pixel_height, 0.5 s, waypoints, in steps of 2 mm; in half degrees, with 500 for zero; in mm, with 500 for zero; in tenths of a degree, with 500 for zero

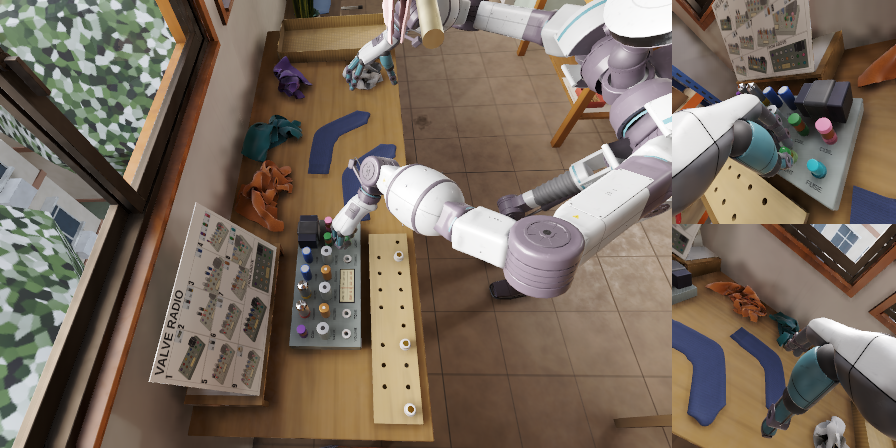R 66 815 1033, 0 100 0, -100 0 -4, 119, tips 21 -14 152, 30 130 154, 6 130 155. L -35 982 533, -1 100 0, 68 0 73, 6, tips 22 -46 153, 34 -73 154, 9 -72 154. Base. Camera 1867, -6 86 51, 100 7 0

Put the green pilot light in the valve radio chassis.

R372082526i500500500m500500500 L347238436500500500494t504468486i497515495m499514494 B500500500
